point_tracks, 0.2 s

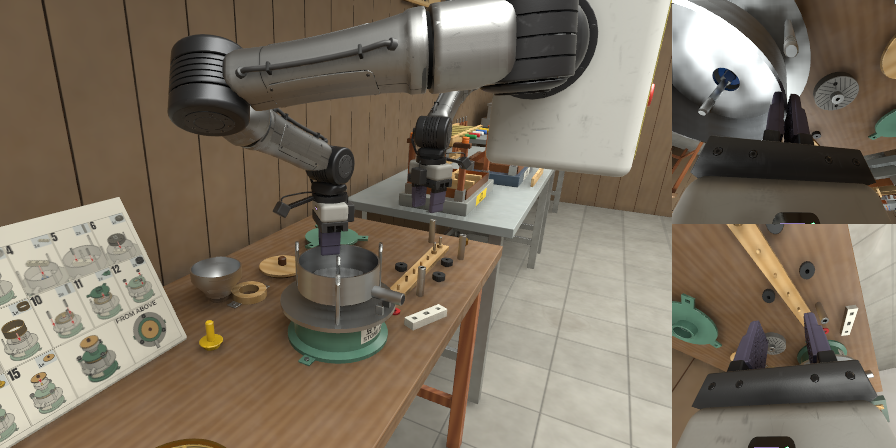R 223 -49 1079, -1 94 34, 57 29 -77, 47. L -14 48 909, -1 94 33, -24 -32 92, 6. Base. Camera 505, 1 -94 -34
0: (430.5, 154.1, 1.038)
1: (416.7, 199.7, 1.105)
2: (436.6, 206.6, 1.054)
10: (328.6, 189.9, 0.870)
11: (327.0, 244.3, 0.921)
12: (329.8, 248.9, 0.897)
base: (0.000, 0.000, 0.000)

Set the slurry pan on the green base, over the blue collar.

0: (430.5, 154.1, 1.038)
1: (416.6, 199.7, 1.105)
2: (436.6, 206.6, 1.054)
10: (328.0, 192.0, 0.872)
11: (326.9, 247.0, 0.919)
12: (329.1, 250.5, 0.901)
